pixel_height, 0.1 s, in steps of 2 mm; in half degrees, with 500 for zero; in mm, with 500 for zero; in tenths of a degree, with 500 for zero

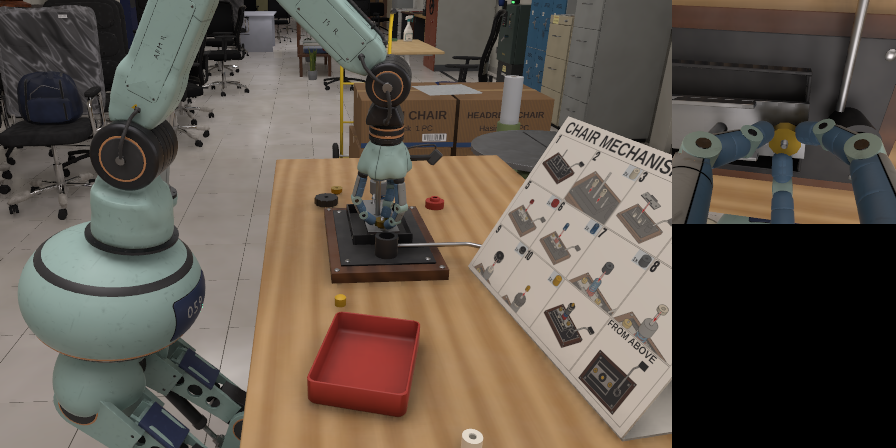R 84 394 964, -1 100 10, -40 9 -91, 21, tips 0 -18 147, 16 10 147, -17 8 146. Base. Camera 1304, 0 39 92, 100 0 0

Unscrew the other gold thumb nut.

R381216455500443494485t500514494i484487491m517493492 B500500500
